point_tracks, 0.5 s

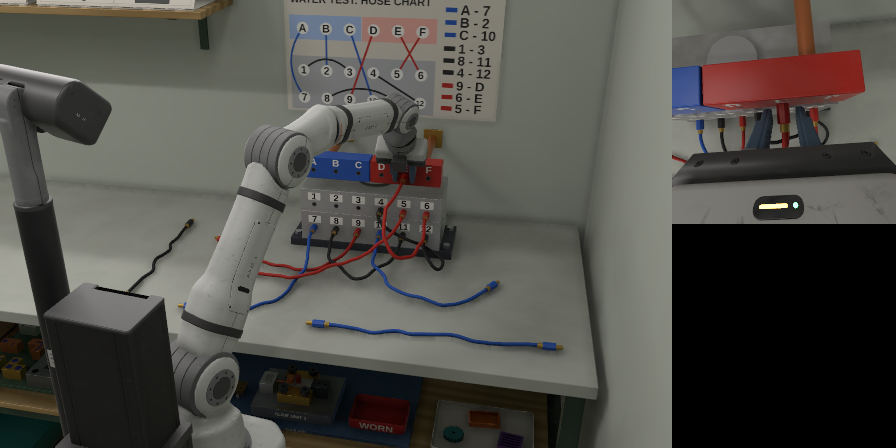R 159 -111 1761, 13 54 83, 97 9 -21, 29. Base. Camera 1739, -1 -90 -44
0: (400.1, 143.4, 1.661)
1: (392.6, 174.7, 1.766)
2: (413.3, 176.4, 1.756)
base: (0.000, 0.000, 0.000)

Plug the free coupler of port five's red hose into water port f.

0: (384.9, 137.6, 1.633)
1: (372.8, 170.1, 1.737)
2: (396.8, 170.8, 1.732)
